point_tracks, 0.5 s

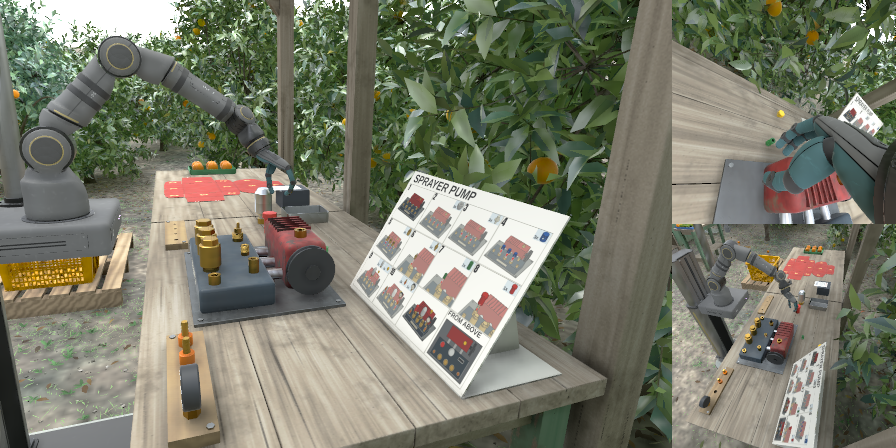R -155 -92 1229, -2 96 26, 97 8 -24, 33, tips 12 16 104, 20 62 105, 5 62 105. Base. Camera 412, 3 -96 -27
0: (278.3, 145.9, 1.198)
1: (269.9, 189.0, 1.236)
2: (287.9, 190.3, 1.223)
3: (0.012, 0.016, 0.104)
4: (0.020, 0.062, 0.105)
5: (0.005, 0.062, 0.105)
base: (0.000, 0.000, 0.000)

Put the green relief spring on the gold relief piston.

0: (300.7, 166.2, 1.194)
1: (292.2, 208.6, 1.235)
2: (309.4, 210.7, 1.216)
3: (0.013, 0.016, 0.104)
4: (0.020, 0.063, 0.105)
